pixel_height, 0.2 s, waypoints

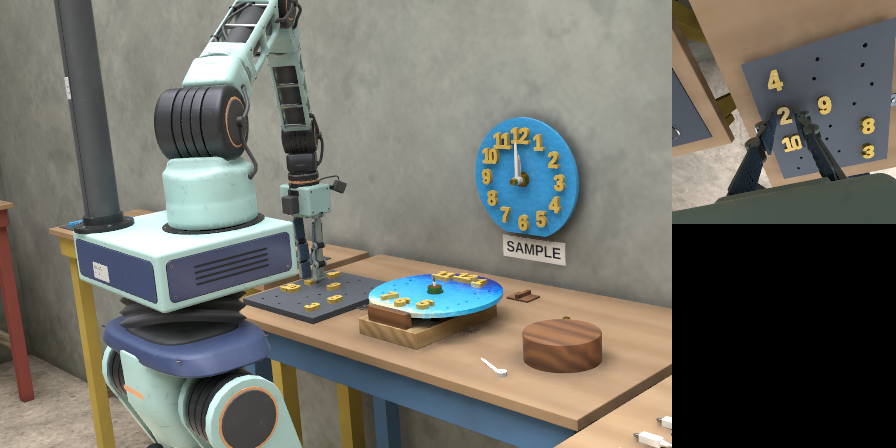R -92 492 1822, 0 100 -1, 67 0 -75, 31. Base. Camera 535, -2 21 98, 100 8 0

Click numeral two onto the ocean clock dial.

R311271036500500500500 B500500500
